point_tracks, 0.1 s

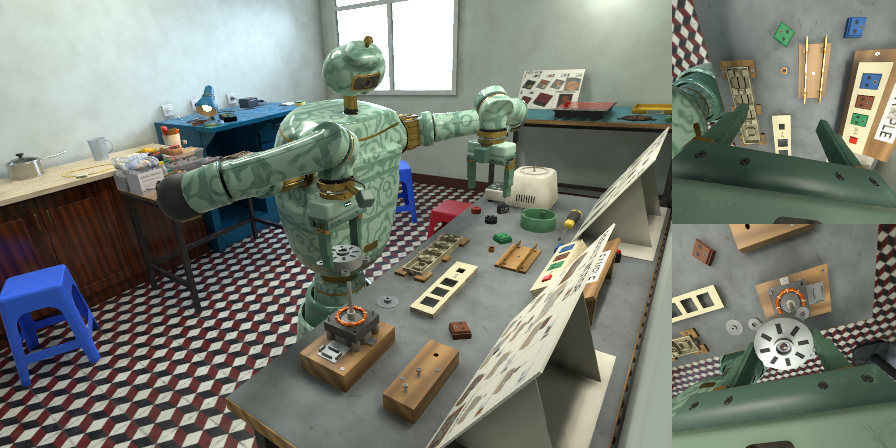R 13 57 819, 9 92 38, -66 34 -67, 73. L 397 -94 1099, 9 92 39, 57 28 -77, 96. Base. Camera 581, -8 -92 -39
0: (336.2, 193.9, 0.773)
1: (356.6, 243.8, 0.850)
2: (325.4, 262.2, 0.787)
10: (490.2, 141.0, 1.052)
11: (507.4, 191.6, 1.055)
12: (469.4, 182.3, 1.144)
base: (0.000, 0.000, 0.000)

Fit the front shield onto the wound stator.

0: (323.6, 196.2, 0.766)
1: (342.6, 247.1, 0.840)
2: (314.8, 264.1, 0.783)
10: (490.3, 141.0, 1.052)
11: (507.5, 191.6, 1.055)
12: (469.5, 182.3, 1.144)
